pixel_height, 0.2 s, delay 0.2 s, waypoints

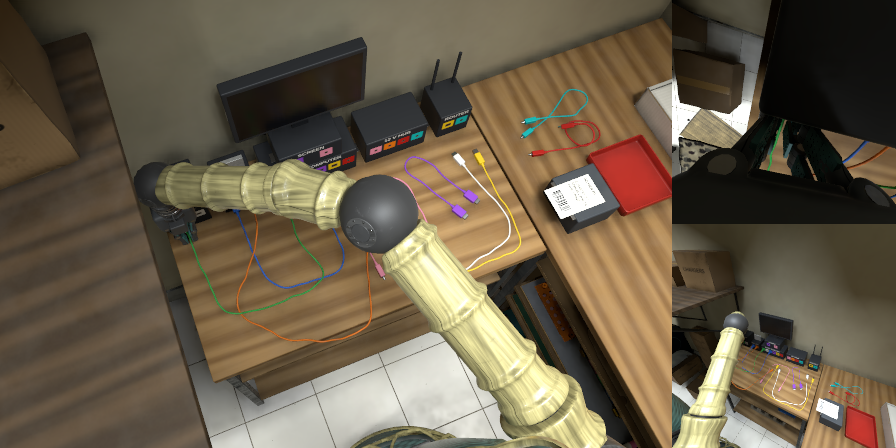R -348 1258 508, 0 100 0, 93 0 37, 10. Camera 1320, -1 92 38, 100 1 0

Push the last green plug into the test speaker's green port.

R185230063500500500511
